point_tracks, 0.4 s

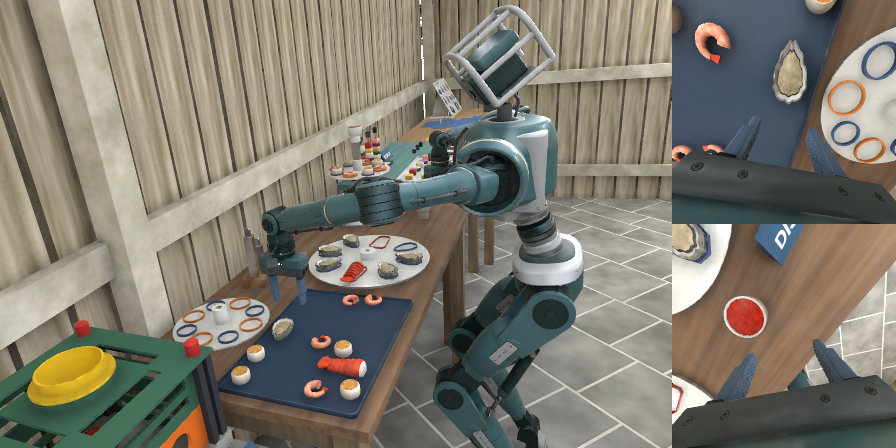R 385 -102 1826, 9 94 34, 91 -21 35, 78. L -117 186 1252, 10 93 36, -92 -5 39, 63. Base. Camera 1446, -10 -93 -35
0: (438.9, 163.3, 1.785)
1: (428.2, 197.8, 1.808)
2: (450.5, 192.7, 1.843)
10: (281.9, 253.7, 1.209)
11: (274.3, 295.0, 1.268)
12: (303.2, 298.5, 1.235)
base: (0.000, 0.000, 0.000)

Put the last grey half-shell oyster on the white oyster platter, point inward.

0: (438.9, 163.3, 1.785)
1: (428.2, 197.7, 1.808)
2: (450.5, 192.6, 1.842)
10: (273.4, 266.6, 1.161)
11: (264.3, 310.4, 1.214)
12: (296.5, 311.7, 1.193)
